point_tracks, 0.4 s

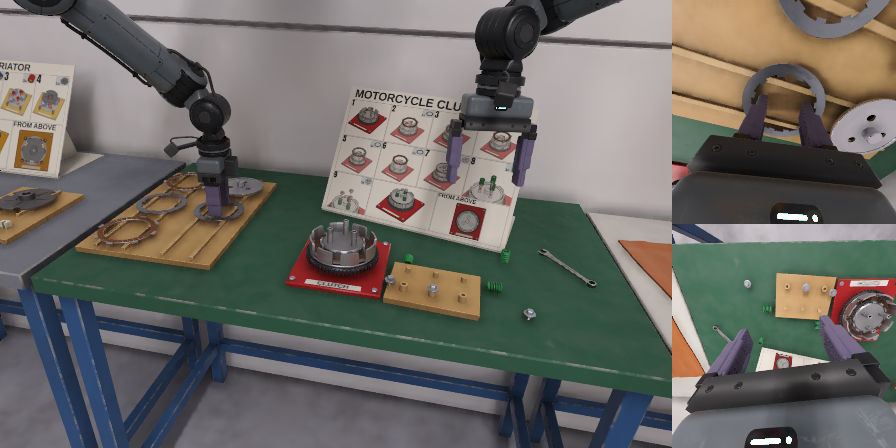R 235 -76 740, -4 93 36, -100 -5 1, 94. L -262 -41 1050, -3 89 46, 7 -45 89, 46. Base. Camera 488, 3 -89 -46
0: (496.3, 96.4, 0.697)
1: (520.2, 176.3, 0.739)
2: (447.8, 173.0, 0.741)
10: (213.4, 153.3, 0.995)
11: (222.1, 198.6, 1.079)
12: (213.5, 210.9, 1.021)
base: (0.000, 0.000, 0.000)

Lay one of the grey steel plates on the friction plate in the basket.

0: (496.5, 96.3, 0.697)
1: (520.5, 176.2, 0.739)
2: (448.0, 173.0, 0.741)
10: (212.8, 154.2, 0.995)
11: (222.7, 197.8, 1.087)
12: (211.7, 213.6, 1.013)
